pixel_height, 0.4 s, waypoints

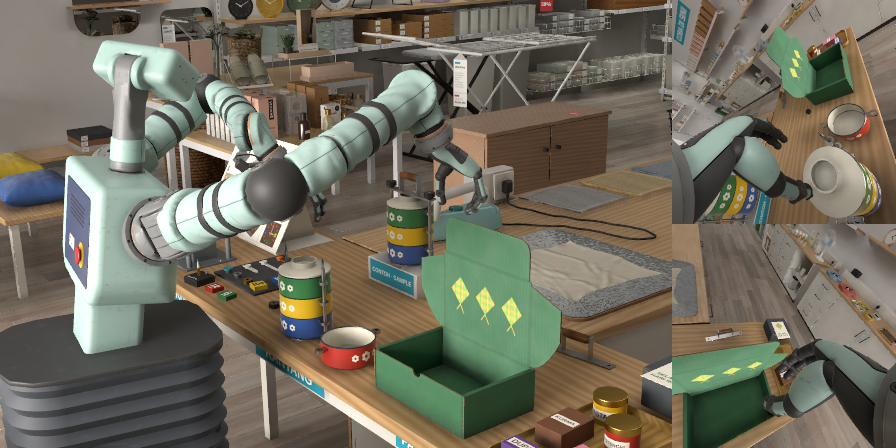R 188 429 1519, -12 95 29, 93 21 -30, 34, tips 12 16 104, 18 63 106, 3 63 105. L -94 548 1876, 2 100 3, -97 1 25, 61, tips 13 -3 105, 18 -76 105, 3 -76 105. Base. Camera 812, -1 29 96, 100 4 0

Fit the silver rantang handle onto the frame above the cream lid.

R456202382500500500500t500500500i500500500m500500500 L299215265500501500500t500500500i500500500m500500500 B481450545
